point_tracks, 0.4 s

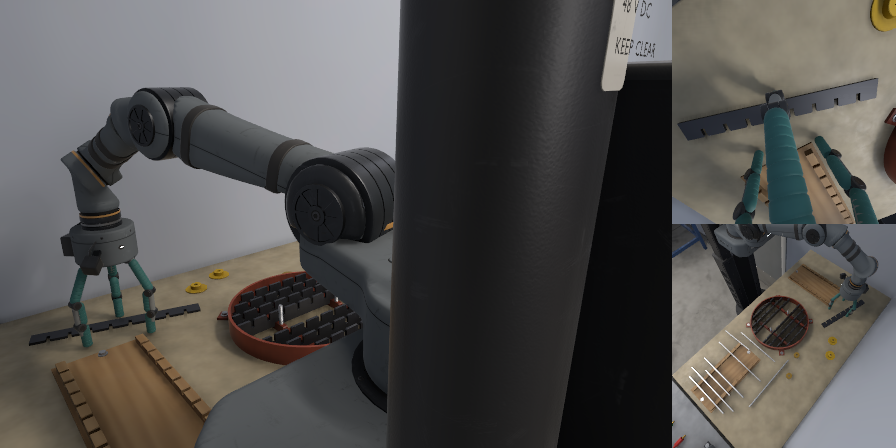R -400 191 834, 1 95 30, 57 -25 78, 104. Base. Camera 440, -1 -95 -30
0: (108.5, 266.1, 0.798)
1: (85.2, 341.3, 0.786)
2: (148.8, 312.4, 0.883)
base: (0.000, 0.000, 0.000)

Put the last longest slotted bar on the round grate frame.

0: (106.9, 251.5, 0.814)
1: (96.6, 319.8, 0.819)
2: (136.6, 302.7, 0.881)
